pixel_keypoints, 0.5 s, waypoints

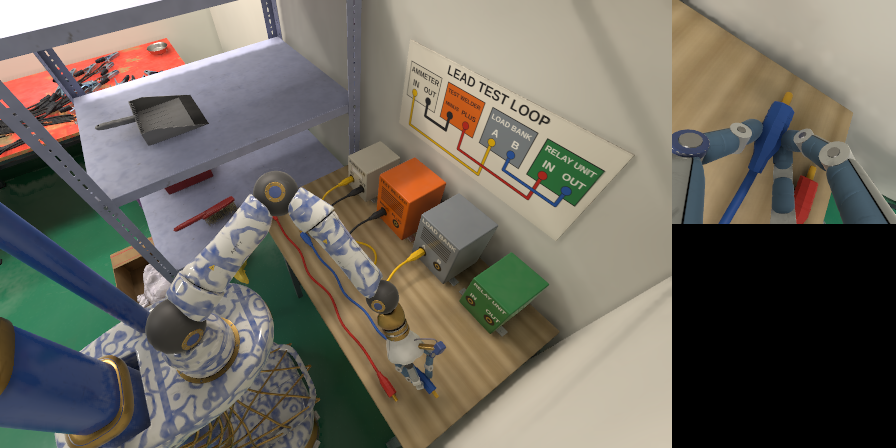R 203 385 763, 39 88 25, -83 46 -32, 10, tips 0 -30 145, 4 2 147, -5 2 146. Base. Camera 1708, -5 -61 -79

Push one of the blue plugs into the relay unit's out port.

R572669484600703508588734485t500534481i460478455m540478455 B500500500
